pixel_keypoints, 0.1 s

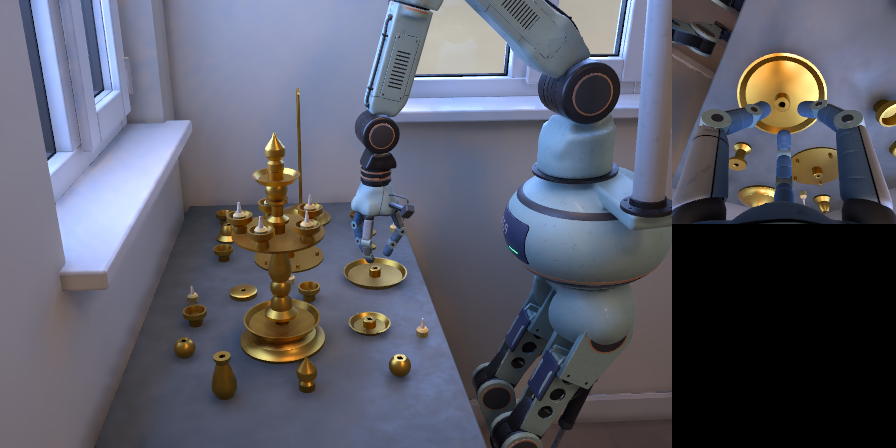R 78 55 1378, 0 92 39, -99 7 -16, 36, tips 0 -26 146, 23 13 146, -23 13 146. Base. Camera 648, -1 -92 -39

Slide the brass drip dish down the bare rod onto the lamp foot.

R538459501549540500526542501t500500500i500500500m501500500 B500500500
